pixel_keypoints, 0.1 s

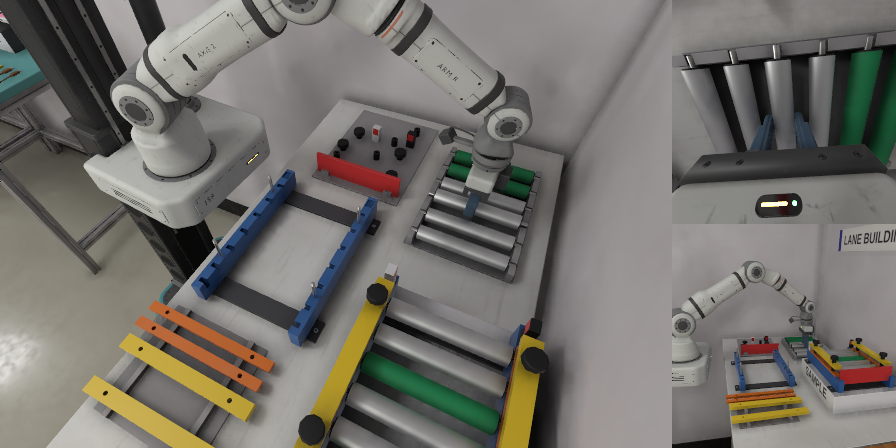R 286 -40 796, 2 63 78, 47 -69 55, 29. Base. Camera 1501, -3 -63 -78

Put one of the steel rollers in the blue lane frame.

R647380455629455470631445451 B500500500
